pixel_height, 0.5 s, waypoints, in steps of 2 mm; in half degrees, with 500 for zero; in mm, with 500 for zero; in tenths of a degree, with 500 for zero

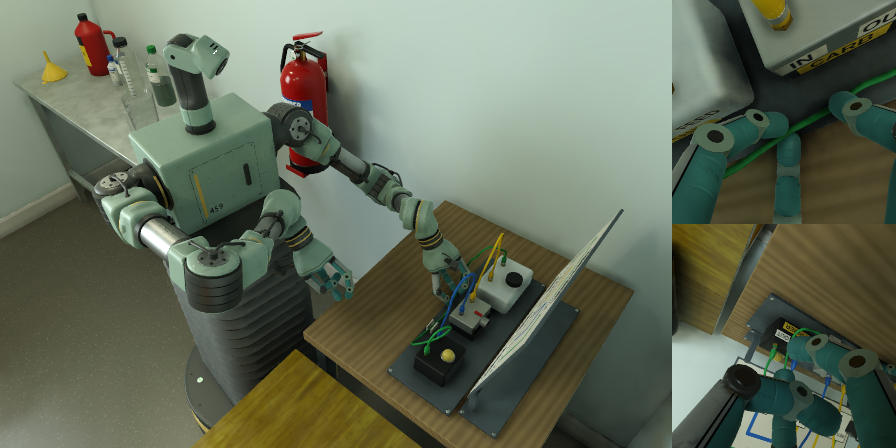R -36 931 739, 48 79 -37, 61 0 79, 25, tips 0 28 103, 10 6 147, -19 11 147. L 268 1061 855, 45 83 -32, -62 3 -78, 25, tips 0 45 147, 8 -1 145, -8 0 144. Base. Camera 1890, -3 69 72, 100 4 0

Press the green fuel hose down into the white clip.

R336295480500500500501i501500500m500500500 L456289414500500500509i512489502m500496502 B500500500
